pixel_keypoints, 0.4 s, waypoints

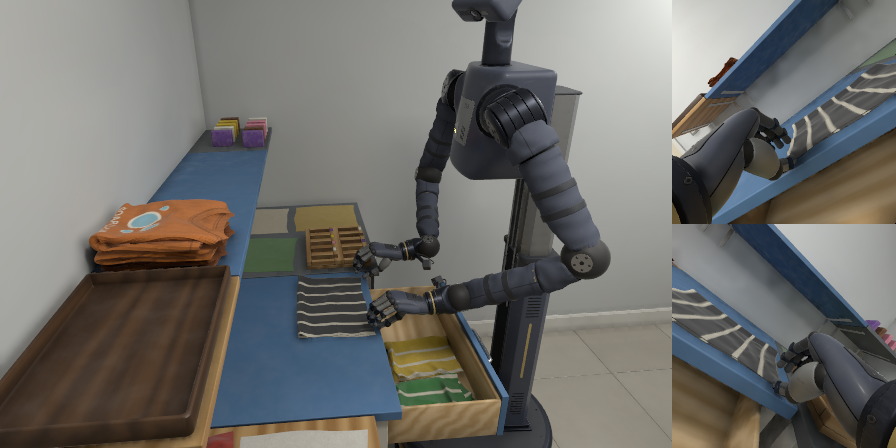R 81 150 1445, -67 69 25, -73 -58 -36, 18, tips 15 30 124, 21 63 126, 4 63 125, -12 64 122, -27 66 109. L 106 253 1211, -67 70 25, 74 61 29, 19, tips 15 -30 124, 21 -64 125, 4 -64 125, -13 -64 121, -28 -66 109. Base. Camera 1556, -2 -91 -41

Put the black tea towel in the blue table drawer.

R556521492535568497524558492t500495500i500505500m500505500r500505500l500505500 L576586494551641496538626497t500505500i500495500m500495500r500495500l500495500 B500500500
